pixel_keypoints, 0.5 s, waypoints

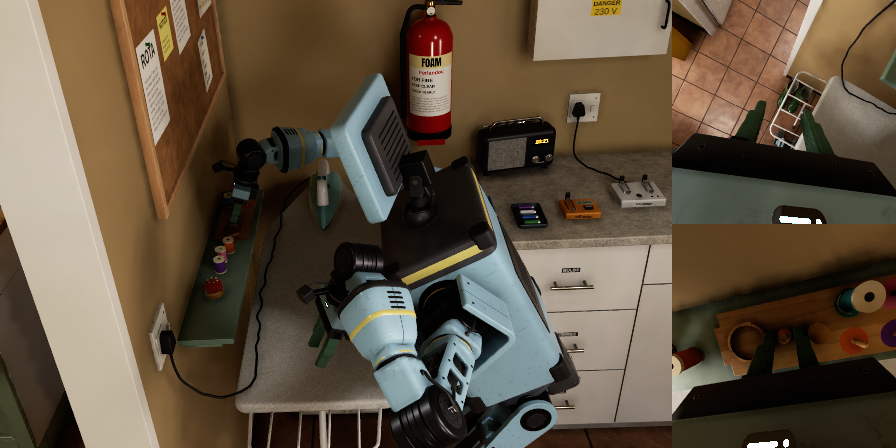R -295 -24 2114, -29 81 51, 0 -53 85, 28. L -34 244 1386, -36 84 40, -25 -50 83, 50. Base. Camera 2095, -6 -85 -52

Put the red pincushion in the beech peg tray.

R409427465398489464401473469 L504613500478670500486705500 B500500500
